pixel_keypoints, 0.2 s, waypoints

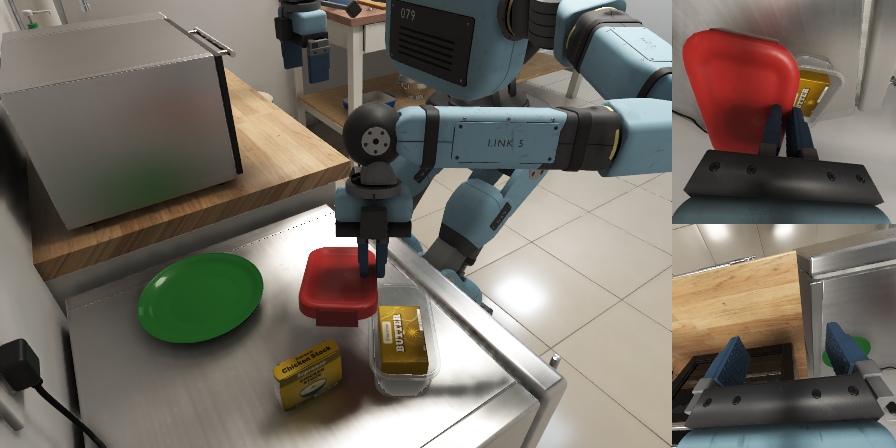R -59 -300 829, 3 80 60, 52 50 -69, 94. L 49 54 585, 2 93 38, 100 0 -6, 11. Camera 1376, -3 -80 -60

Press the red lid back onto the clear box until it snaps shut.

R464163500455255500483278500 L584439488587568490571567489
